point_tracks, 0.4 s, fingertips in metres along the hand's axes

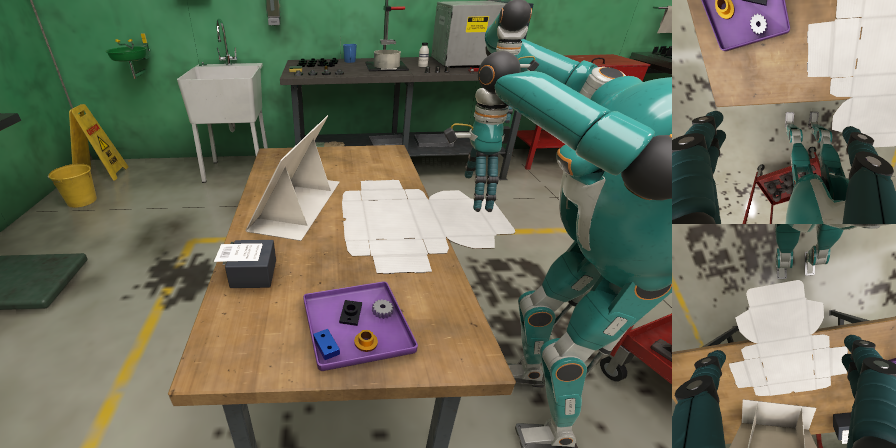R 452 -324 1100, 2 84 54, -9 54 -84, 126, tips 0 -75 146, 12 74 147, -12 74 147. L 301 -79 838, 2 84 54, 9 -54 84, 126, tips 0 75 145, 12 -74 147, -12 -74 147. Base. Camera 1495, -2 -84 -54
0: (504.4, 63.0, 1.035)
1: (488.9, 101.2, 1.161)
2: (502.3, 116.2, 1.038)
3 thumb: (0.000, -0.075, 0.146)
4 index: (0.012, 0.074, 0.147)
5 middle: (-0.012, 0.074, 0.147)
10: (485.7, 132.1, 0.773)
11: (468.2, 171.5, 0.899)
12: (482.8, 203.0, 0.776)
13 thumb: (0.000, 0.075, 0.145)
14 index: (0.012, -0.074, 0.147)
15 middle: (-0.012, -0.074, 0.147)
base: (0.000, 0.000, 0.000)

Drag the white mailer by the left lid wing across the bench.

0: (504.4, 63.0, 1.035)
1: (488.9, 101.2, 1.160)
2: (502.3, 116.2, 1.038)
10: (485.8, 132.2, 0.772)
11: (468.2, 171.6, 0.898)
12: (482.9, 203.1, 0.776)
base: (0.013, -0.048, 0.050)
